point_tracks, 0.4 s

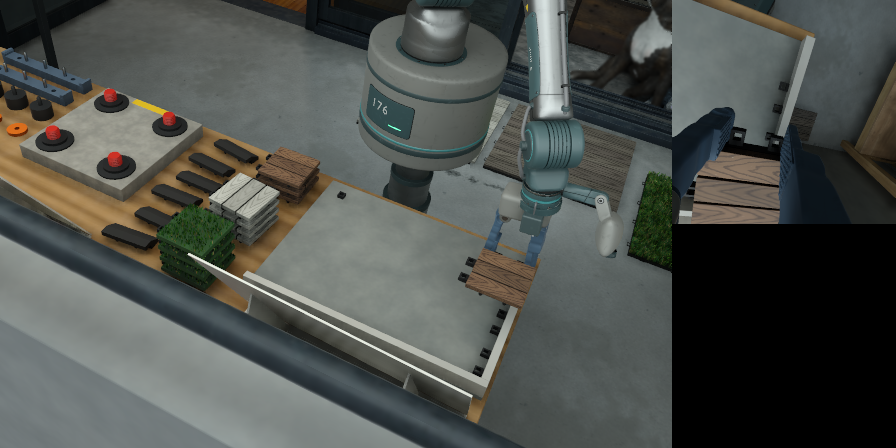R 338 67 1146, 3 76 65, 89 28 -37, 56. Base. Camera 919, 8 -72 -68
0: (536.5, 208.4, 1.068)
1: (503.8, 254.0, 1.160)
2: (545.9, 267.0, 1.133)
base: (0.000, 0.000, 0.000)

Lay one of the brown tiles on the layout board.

0: (504.8, 248.8, 1.050)
1: (476.7, 293.1, 1.140)
2: (513.4, 305.4, 1.116)
